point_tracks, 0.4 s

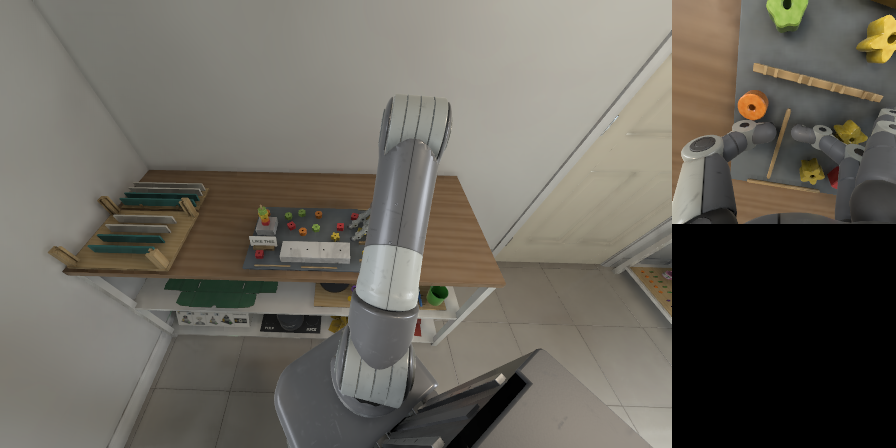R 183 27 1003, 0 66 75, -99 12 -10, 18, tips 0 -22 158, 30 123 159, 0 19 160, -30 123 159. Base. Head -33 49. Camera 788, 0 -66 -75
0: (385.1, 208.6, 0.913)
1: (385.2, 229.1, 1.005)
2: (376.1, 230.2, 1.001)
3: (0.000, -0.022, 0.158)
4: (0.030, 0.123, 0.159)
5: (0.000, 0.019, 0.160)
6: (-0.030, 0.123, 0.159)
base: (0.000, 0.000, 0.000)
head: (-0.578, 0.854)

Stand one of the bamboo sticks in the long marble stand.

0: (385.0, 209.2, 0.915)
1: (384.5, 229.6, 1.007)
2: (376.6, 230.6, 1.004)
3: (0.000, -0.017, 0.158)
4: (0.030, 0.125, 0.156)
5: (0.000, 0.015, 0.161)
6: (-0.030, 0.125, 0.156)
head: (-0.577, 0.854)
